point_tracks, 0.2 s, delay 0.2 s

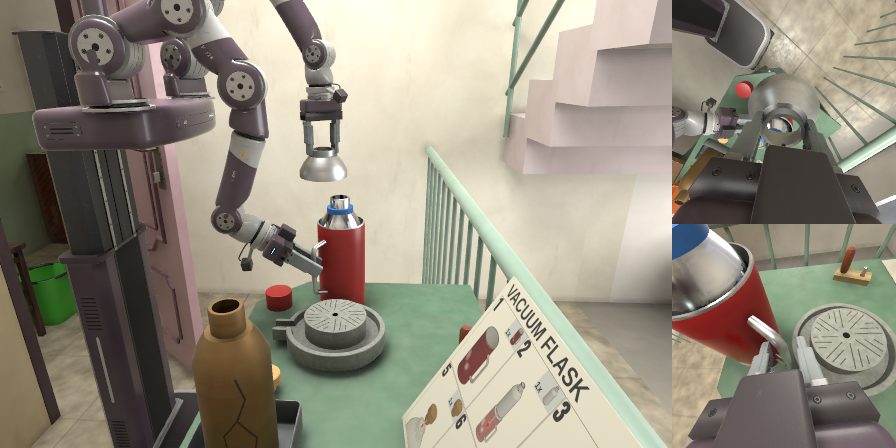R -48 96 956, 83 50 24, 7 32 -94, 36. L -34 -189 1059, 2 94 33, 92 -15 36, 57. Base. Camera 539, -2 -94 -33
0: (268.7, 239.0, 0.927)
1: (313.9, 260.0, 0.982)
2: (314.6, 270.1, 0.929)
10: (319.7, 99.2, 1.020)
11: (335.4, 147.2, 1.072)
12: (307.0, 149.7, 1.045)
base: (0.000, 0.000, 0.000)

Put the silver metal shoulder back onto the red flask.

0: (268.9, 239.0, 0.927)
1: (314.2, 263.2, 0.965)
2: (314.5, 266.8, 0.947)
10: (332.6, 102.9, 0.939)
11: (348.0, 155.4, 0.982)
12: (320.1, 157.2, 0.967)
